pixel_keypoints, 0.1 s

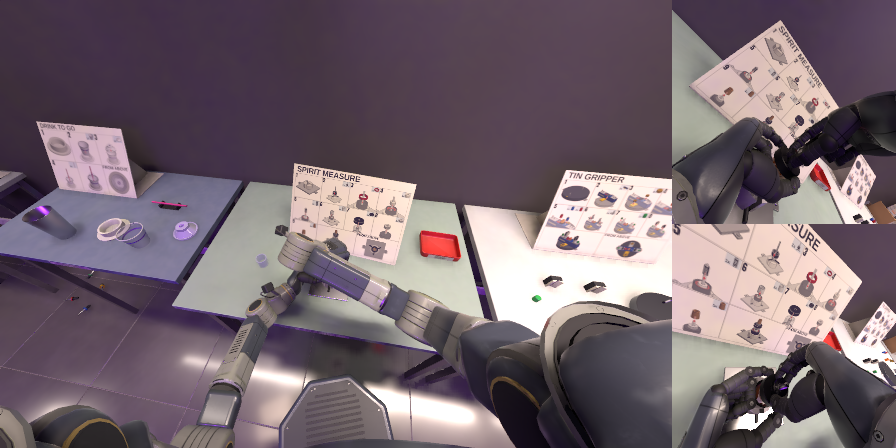R -17 121 698, 0 65 76, 67 -57 48, 22, tips 16 25 124, 24 62 126, 6 62 125, -10 41 65, -21 39 59. L -22 137 715, 99 -11 9, 14 76 -63, 28, tips 16 -17 124, 16 -74 125, 7 -45 62, -10 -43 56, -22 -42 50. Base. Head -9 50. Camera 731, 0 -64 -76

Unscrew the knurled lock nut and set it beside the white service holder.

R493523500492562504495552497t501511497i499495498m500495498r500500497l501500497 L455569500493569507491556494t499482496i501517497m500501501r500500500l500500500 B500500500 E500500
